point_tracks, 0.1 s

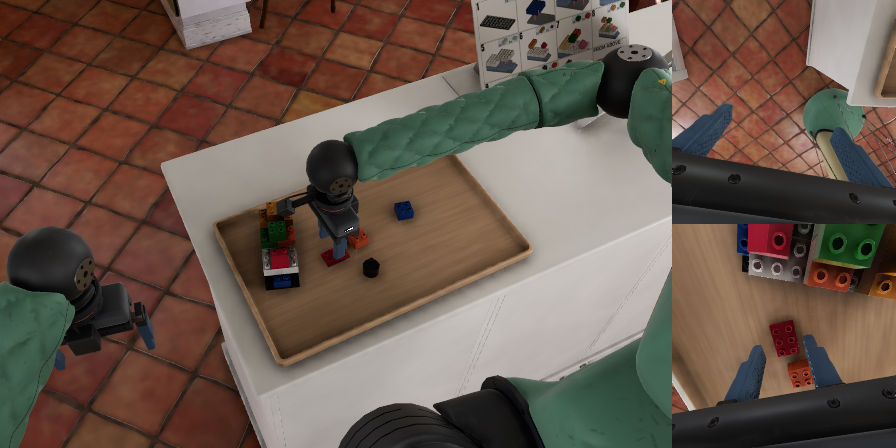R -8 34 1194, -2 60 80, -49 -70 52, 43. L -316 172 872, -1 60 80, 97 -20 16, 110. Base. Camera 1033, 1 -60 -80
0: (331.7, 200.8, 1.098)
1: (339.4, 253.5, 1.177)
2: (322.7, 229.3, 1.210)
10: (75.9, 304.8, 0.776)
11: (151.9, 337.8, 0.882)
12: (54.3, 359.9, 0.862)
base: (0.000, 0.000, 0.000)

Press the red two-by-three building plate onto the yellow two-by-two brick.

0: (331.5, 206.0, 1.109)
1: (339.2, 257.9, 1.188)
2: (322.7, 233.9, 1.221)
10: (75.8, 304.5, 0.777)
11: (151.8, 337.7, 0.883)
12: (54.4, 359.7, 0.862)
